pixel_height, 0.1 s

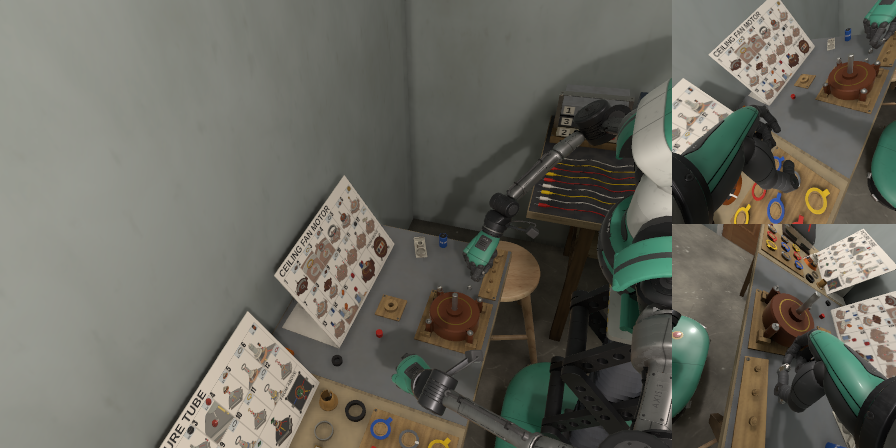R 268 1176 930, 1 100 0, -73 1 -69, 2, tips 17 35 106, 19 59 107, 6 45 63, -10 42 56, -22 42 51. L 55 1047 539, 16 98 8, 52 -1 -85, 31, tips 16 -15 107, 16 -78 108, 6 -44 75, -10 -40 66, -22 -39 59. Base. Camera 1235, -9 70 71, 99 13 0

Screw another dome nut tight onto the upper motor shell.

R483284076499483501498t500504499i501497498m500500500r500500500l501499501 L423383188500500500501t500500501i500500501m499500500r500500500l500500500 B500500500
